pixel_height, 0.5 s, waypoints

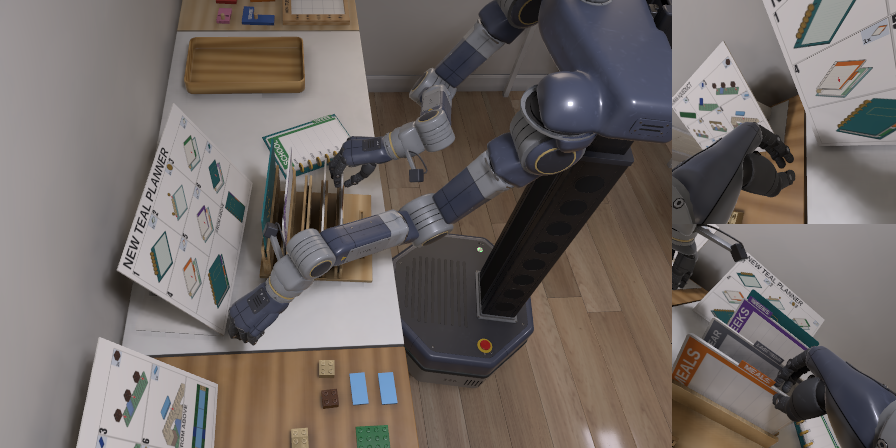R 56 919 756, -34 94 0, -94 -34 2, 7, tips 15 36 124, 24 58 125, 6 57 125, -10 40 66, -22 39 59. L -126 979 427, -5 100 -3, 86 6 50, 8, tips 15 -36 125, 23 -58 126, 6 -58 125, -10 -40 66, -22 -39 59. Base. Camera 1075, 4 82 57, 100 -4 0

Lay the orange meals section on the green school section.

R342182151500500500493t501514496i499492498m499492498r500500498l501500499 L250326096500500500499t499501500i500499500r500500500l500500500 B500500500
